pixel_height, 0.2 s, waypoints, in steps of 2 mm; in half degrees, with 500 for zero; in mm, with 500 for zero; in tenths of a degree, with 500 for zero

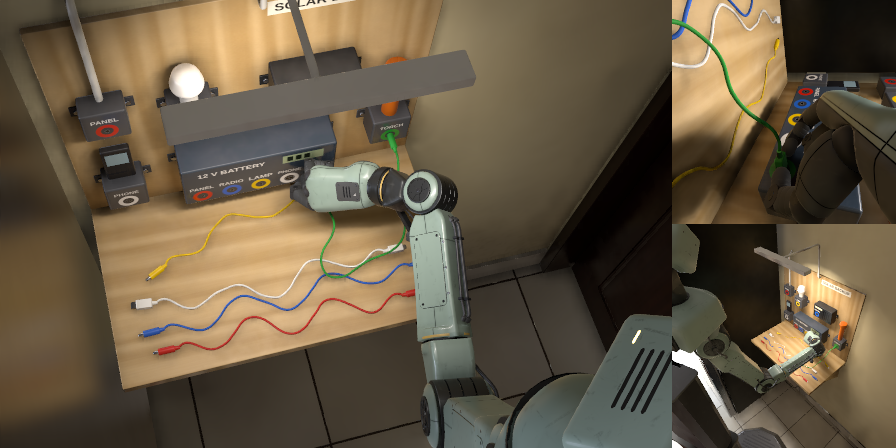R 59 1405 767, -25 66 71, -95 -4 -29, 9, tips 23 35 128, 25 73 131, 8 54 76, -14 51 68. Base. Camera 2405, 6 90 43, 100 -7 0

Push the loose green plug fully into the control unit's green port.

R317176500500500500501t500501500i500503499m500499504r500499503 B500500500
